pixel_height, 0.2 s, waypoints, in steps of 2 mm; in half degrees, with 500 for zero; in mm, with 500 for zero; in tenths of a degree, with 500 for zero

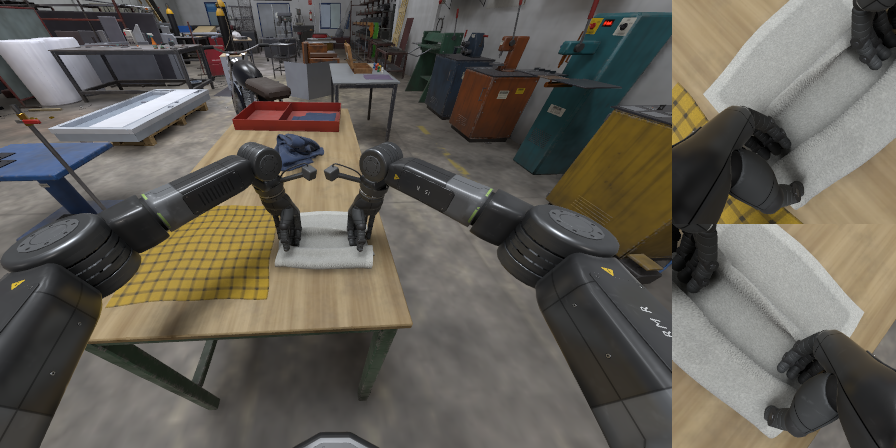R 55 433 402, -3 82 -58, -18 56 81, 41, tips 14 19 125, 21 75 126, 4 75 125, -13 75 122, -28 77 109. L -118 432 402, 4 81 -58, -18 -57 -81, 41, tips 15 -19 125, 21 -75 126, 4 -75 125, -12 -76 122, -28 -77 109. Base. Camera 1268, 0 67 74, 100 0 0

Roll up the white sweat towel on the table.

R356245417500500500499t500500500i500500500m500500500r500500500l500500500 L290245417500500500501t500500500i500500500m500500500r500500500l500500500 B500500500
